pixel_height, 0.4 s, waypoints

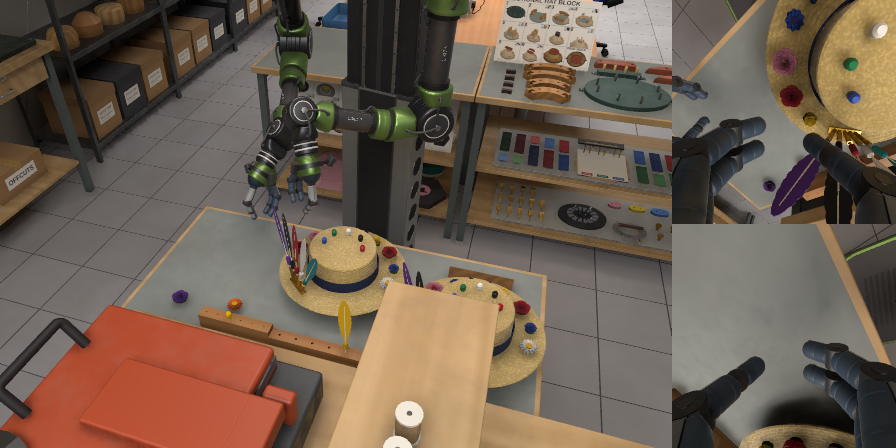R -226 994 1300, -9 97 -24, 70 23 67, 33, tips 0 -26 146, 12 25 147, -12 24 146. L -96 866 1172, -16 99 3, 48 10 -87, 33, tips 0 26 145, 12 -24 146, -12 -24 146. Base. Camera 1086, -1 62 78, 100 1 0

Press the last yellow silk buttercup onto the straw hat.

done
